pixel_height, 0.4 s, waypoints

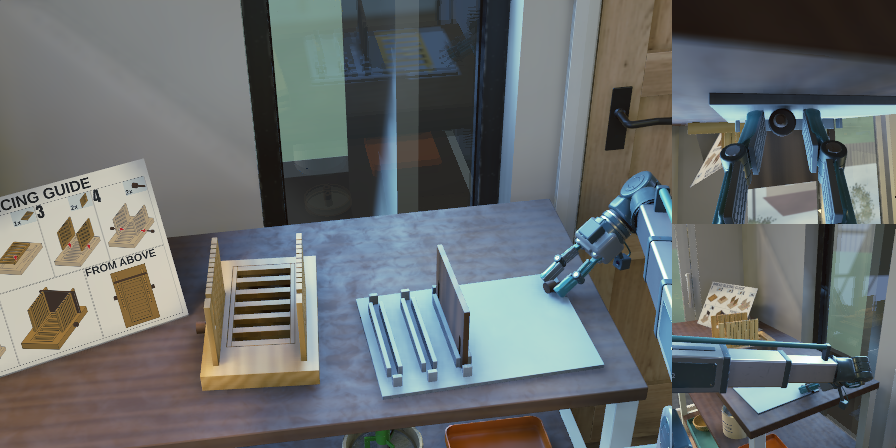R 357 1181 1458, -74 57 -35, 43 0 -90, 30. Base. Camera 1208, -3 58 82, 100 4 0

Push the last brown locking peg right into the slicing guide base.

R553280032520500457500
